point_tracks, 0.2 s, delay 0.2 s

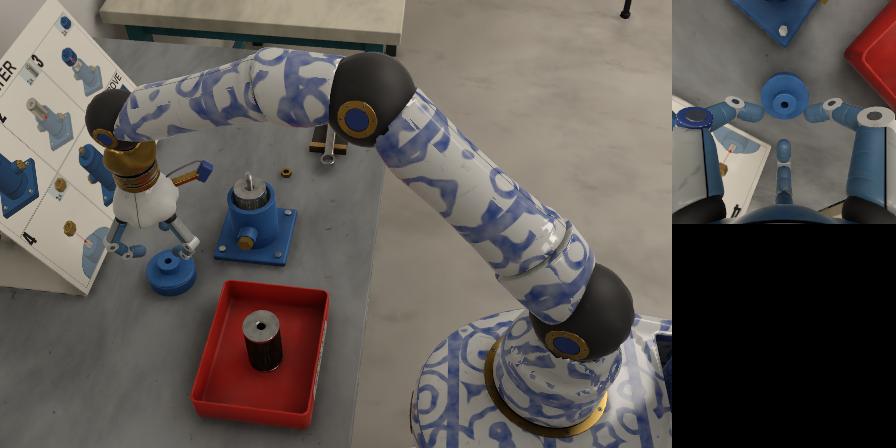R -263 32 996, 1 63 77, 0 77 -63, 48, tips 0 -32 132, 27 16 132, -27 16 133. Base. Camera 861, 0 -65 -76
0: (142.2, 191.1, 0.904)
1: (164.9, 227.0, 1.018)
2: (157.2, 262.6, 0.975)
3: (0.000, -0.032, 0.132)
4: (0.027, 0.016, 0.132)
5: (-0.027, 0.016, 0.133)
base: (0.000, 0.000, 0.000)

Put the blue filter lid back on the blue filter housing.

0: (147.2, 206.1, 0.926)
1: (168.8, 239.1, 1.040)
2: (161.8, 274.6, 0.997)
4: (0.028, 0.016, 0.132)
5: (-0.028, 0.016, 0.133)
